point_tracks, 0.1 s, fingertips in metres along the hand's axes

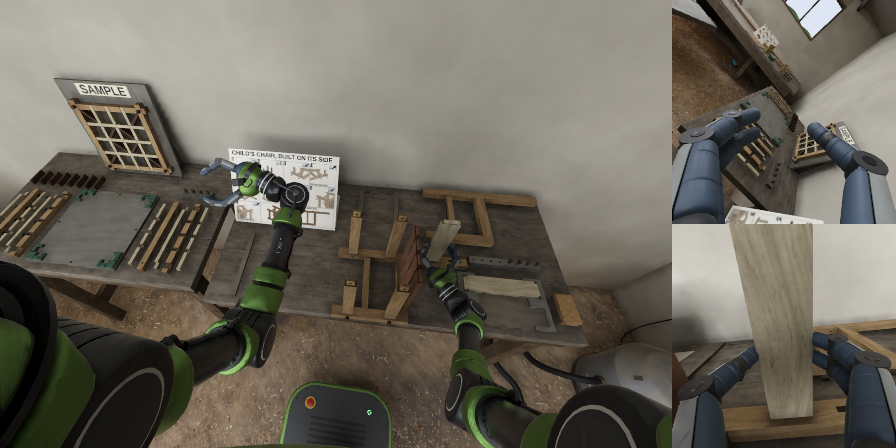R 352 79 963, 13 -82 56, 99 11 -7, 53, tips 0 -35 144, 12 36 146, -12 36 146. L -341 -103 751, -99 13 10, -14 -98 -15, 51, tips 0 35 145, 12 -34 146, -12 -34 146. Base. Head 8 55. Camera 1770, 0 -57 -82
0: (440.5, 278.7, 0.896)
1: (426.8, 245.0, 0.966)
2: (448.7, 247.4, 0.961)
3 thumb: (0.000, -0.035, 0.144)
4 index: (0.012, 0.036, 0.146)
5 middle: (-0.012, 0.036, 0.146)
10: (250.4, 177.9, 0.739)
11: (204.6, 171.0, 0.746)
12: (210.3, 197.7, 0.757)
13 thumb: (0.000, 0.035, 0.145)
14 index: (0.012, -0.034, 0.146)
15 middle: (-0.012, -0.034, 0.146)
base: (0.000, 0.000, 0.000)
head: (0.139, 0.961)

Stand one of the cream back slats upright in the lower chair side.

0: (440.5, 279.0, 0.896)
1: (428.3, 245.3, 0.966)
2: (447.2, 247.5, 0.961)
3 thumb: (0.000, -0.033, 0.144)
4 index: (0.012, 0.034, 0.146)
5 middle: (-0.012, 0.034, 0.146)
10: (250.4, 178.0, 0.738)
11: (204.5, 171.0, 0.745)
12: (210.3, 197.9, 0.756)
13 thumb: (0.000, 0.035, 0.146)
14 index: (0.012, -0.034, 0.147)
